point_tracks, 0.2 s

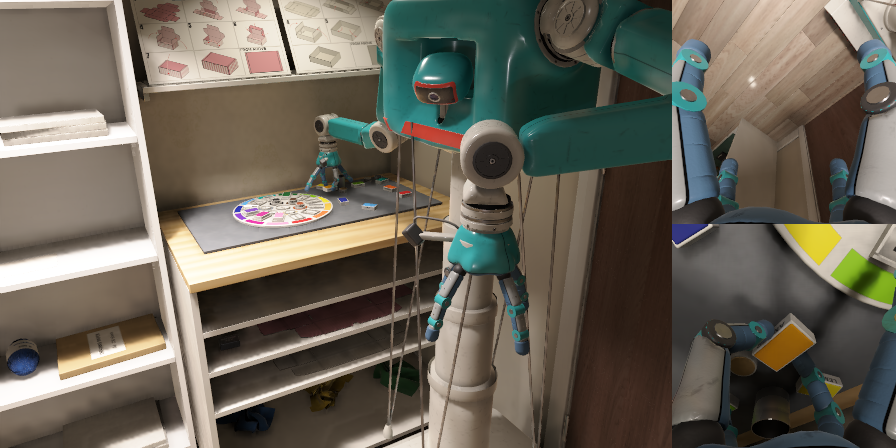R -21 -131 1803, 4 93 36, -56 -28 78, 25, tips 0 -20 123, 92 0 112, 0 19 123, -90 0 114. L 184 119 665, 4 94 35, -44 -30 85, 126, tips 0 73 123, 73 0 123, 0 -73 123, -73 0 123. Base. Camera 550, -4 -94 -35
0: (327.4, 151.4, 1.760)
1: (332.5, 186.8, 1.786)
2: (325.3, 183.9, 1.821)
3: (0.000, -0.020, 0.123)
4: (0.092, 0.000, 0.112)
5: (0.000, 0.019, 0.123)
6: (-0.090, 0.000, 0.114)
10: (484.4, 228.9, 0.623)
11: (443.3, 292.7, 0.727)
12: (521.0, 344.7, 0.603)
13: (0.000, 0.073, 0.123)
14: (0.073, 0.000, 0.123)
15: (0.000, -0.073, 0.123)
16: (-0.073, 0.000, 0.123)
base: (0.000, 0.000, 0.000)

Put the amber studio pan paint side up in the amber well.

0: (324.9, 146.2, 1.729)
1: (328.6, 182.0, 1.760)
2: (324.4, 179.9, 1.785)
3: (0.000, -0.017, 0.122)
4: (0.091, 0.000, 0.113)
5: (0.000, 0.015, 0.121)
6: (-0.093, 0.000, 0.110)
10: (484.4, 229.0, 0.623)
11: (443.3, 292.7, 0.727)
12: (521.0, 344.8, 0.603)
